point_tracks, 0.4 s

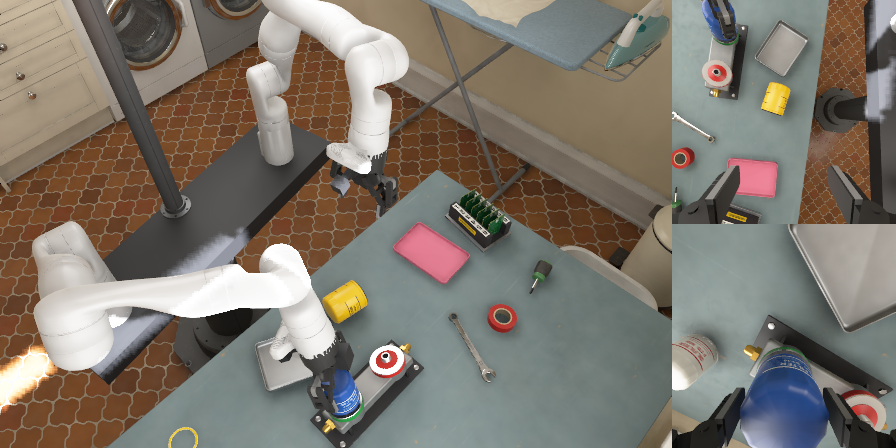R 3 313 1056, 28 76 59, 28 -65 70, 77. L 52 -46 1121, -5 71 71, -79 -46 40, 85. Camera 1960, -4 -60 -80
0: (318.1, 347.1, 0.985)
1: (329.2, 408.5, 1.022)
2: (343.3, 364.8, 1.090)
10: (365.5, 153.8, 1.036)
11: (339.7, 189.3, 1.142)
12: (381.7, 212.1, 1.100)

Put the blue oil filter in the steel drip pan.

0: (318.0, 347.3, 0.985)
1: (322.0, 406.8, 1.030)
2: (350.5, 366.4, 1.083)
10: (365.6, 153.7, 1.036)
11: (339.7, 189.3, 1.142)
12: (381.7, 212.0, 1.100)
